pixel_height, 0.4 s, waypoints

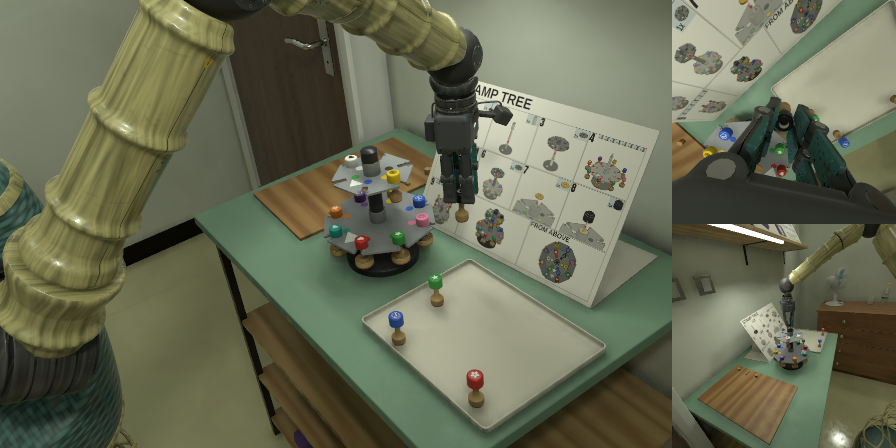R 121 593 983, 0 100 -1, -34 -1 -94, 21. Base. Camera 779, -8 54 84, 99 15 0

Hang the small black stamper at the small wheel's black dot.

R431153211501477500479 B500500500
